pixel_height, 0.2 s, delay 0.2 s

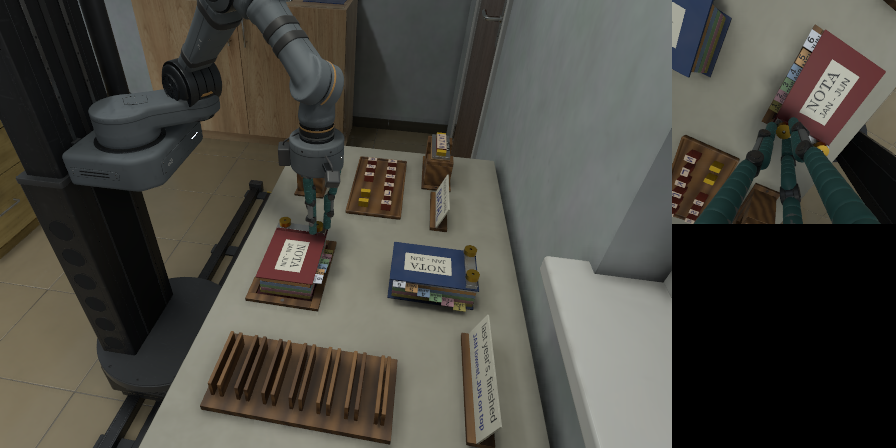R -29 575 730, 0 100 -1, -47 -1 -88, 23. Base. Camera 655, 1 62 78, 100 -2 0

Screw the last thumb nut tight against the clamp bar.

R317221081500516500490
